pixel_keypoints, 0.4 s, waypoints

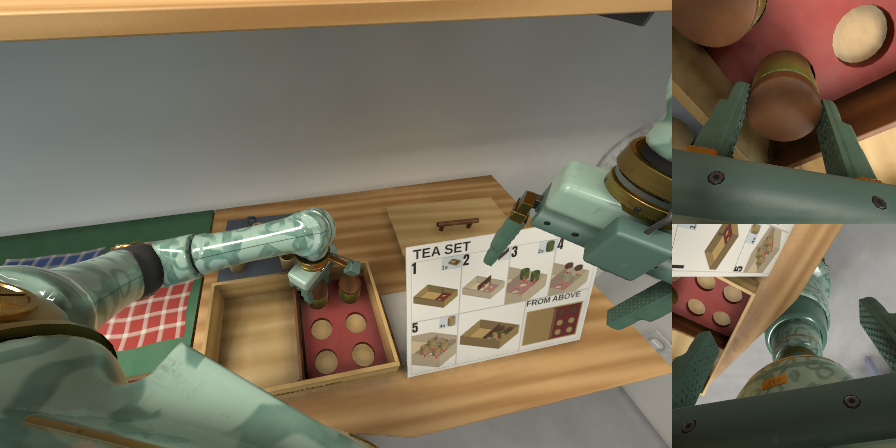R 231 62 283, -1 67 74, 80 46 -40, 110. L -46 151 627, 0 67 74, -55 62 -56, 52. Base. Head 25 48. Camera 641, 0 -67 -74

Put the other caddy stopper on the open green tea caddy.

R814462500 L476553503471610506487580499 B500500500
